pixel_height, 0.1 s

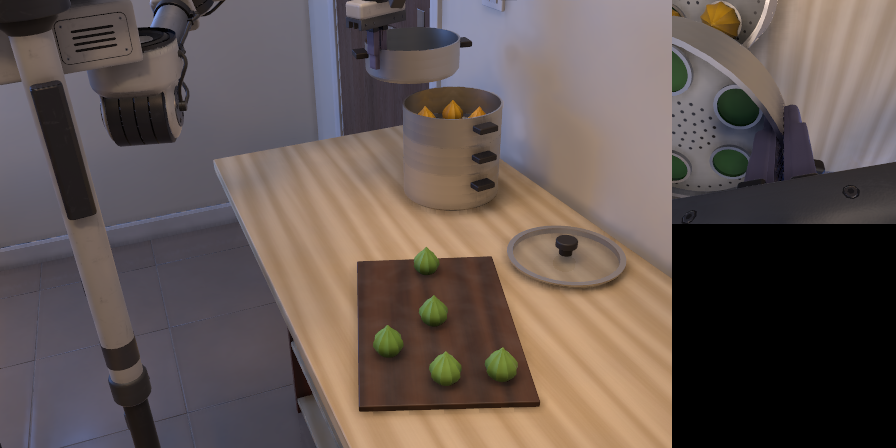R 59 384 1338, 0 100 0, -79 0 -61, 3. Base. Camera 644, -3 48 87, 100 6 0

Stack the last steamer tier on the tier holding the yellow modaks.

R381060261501521498497 B500500500
